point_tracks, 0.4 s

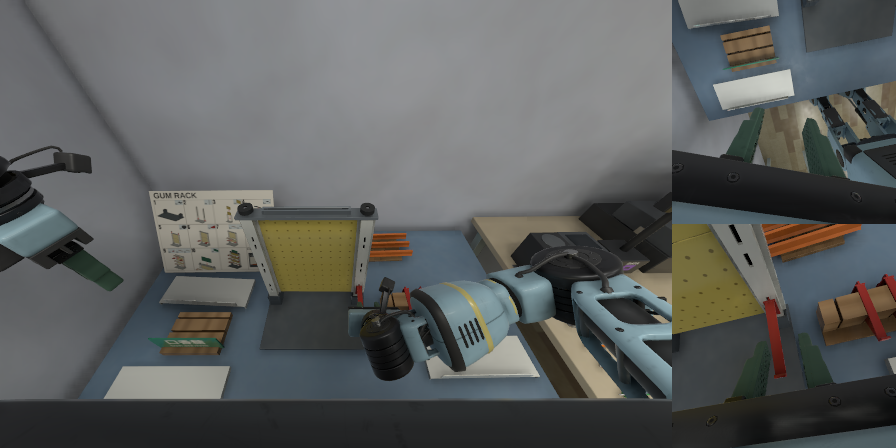R 82 212 571, 0 6 100, 100 1 0, 32. L -341 74 322, 8 71 70, 91 22 -34, 43. Base. Head 0 43. Camera 709, 0 -73 -69
0: (375.6, 324.3, 0.452)
1: (357.1, 306.0, 0.571)
2: (377.4, 306.2, 0.571)
10: (5.5, 211.7, 0.239)
11: (110.4, 280.9, 0.312)
12: (86.1, 267.8, 0.333)
base: (0.000, 0.000, 0.000)
head: (-0.001, 0.758)

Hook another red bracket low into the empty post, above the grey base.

0: (412.0, 317.9, 0.478)
1: (386.3, 301.6, 0.597)
2: (405.7, 301.7, 0.598)
10: (6.3, 211.7, 0.239)
11: (110.9, 280.9, 0.312)
12: (86.6, 267.7, 0.333)
